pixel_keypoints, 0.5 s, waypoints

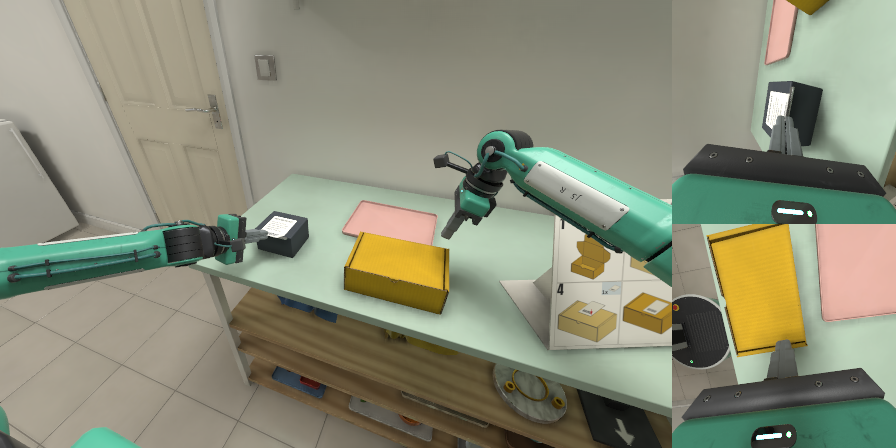R 257 20 634, -25 74 62, 33 -54 78, 0. L -197 28 733, 55 -7 83, -15 97 19, 0. Base. Head 21 34. Camera 532, 0 -82 -57

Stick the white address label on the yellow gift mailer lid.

R639448500 L383487451425488457426481459 B500500500
